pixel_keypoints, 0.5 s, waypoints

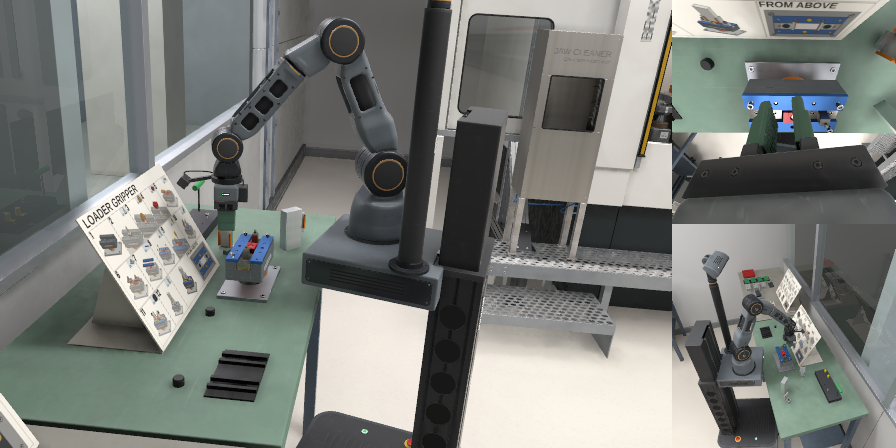R -257 -2 1394, -7 93 35, -12 -36 93, 21. Base. Camera 1516, 6 -94 -34

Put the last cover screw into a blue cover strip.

R382409591387480594377471589 B500500500
